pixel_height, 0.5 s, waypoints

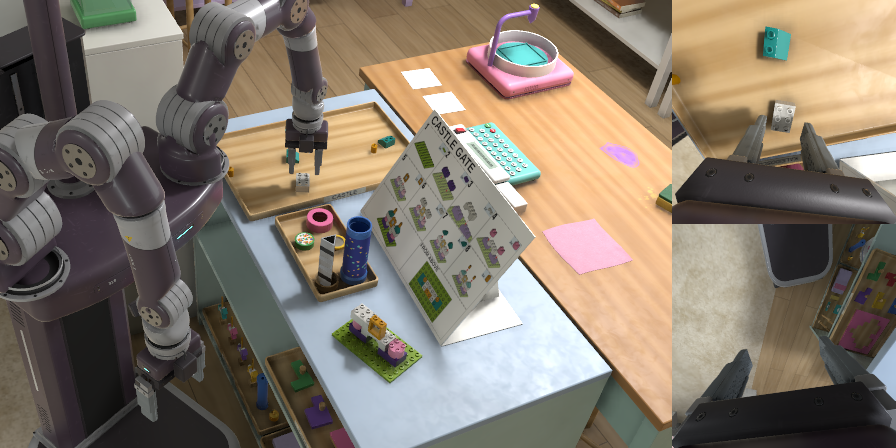R -183 1177 843, 0 100 0, 61 0 79, 94. L 19 1262 1554, 0 100 0, 100 0 2, 49. Base. Camera 1325, 5 68 73, 100 -7 0

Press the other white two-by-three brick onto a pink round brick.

R172391148 L302178026500500500500 B500500500
